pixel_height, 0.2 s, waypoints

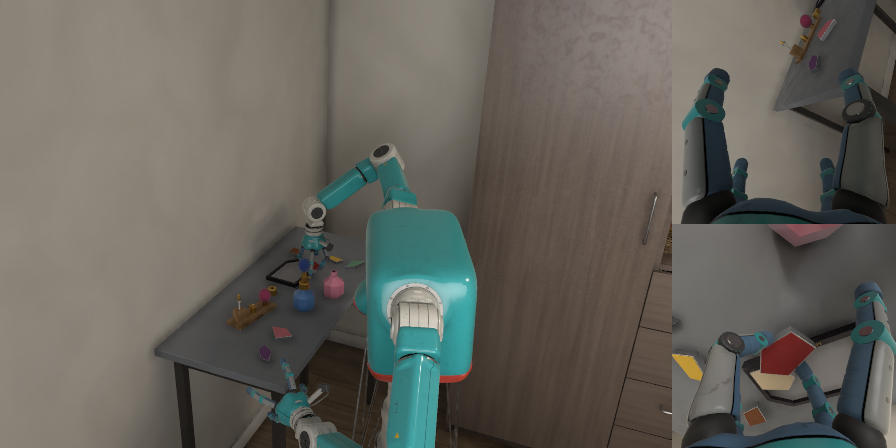R -54 1048 1955, 0 100 0, -100 0 10, 37, tips 0 -24 124, 84 0 117, 0 27 123, -85 0 117. L -123 1024 1263, -50 7 86, 84 28 46, 126, tips 0 73 123, 73 0 123, 0 -73 123, -73 0 123. Base. Camera 1098, 1 41 91, 100 -2 0

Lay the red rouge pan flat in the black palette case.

R308263055500468500486t500506498i500500500m500491497r500500500 L276388073
